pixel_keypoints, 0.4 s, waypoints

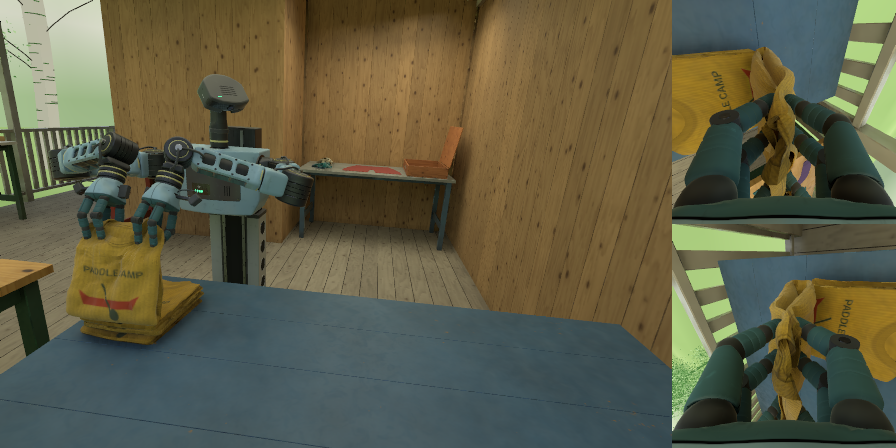R -558 24 839, -7 96 -27, 10 28 95, 2, tips 18 -6 131, 19 13 133, -19 11 133, -19 -7 130. L -428 37 822, -20 95 -25, -10 -28 -96, 1, tips 18 6 131, 19 -11 132, -19 -13 133, -19 7 131. Base. Camera 533, 6 -96 -29

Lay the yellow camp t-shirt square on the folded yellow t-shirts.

R313494664294547643297551631t501531477i500453460m500452459r500541465 L361501667340555645342559633t500468477i500547460m500548459r500456461 B500500500
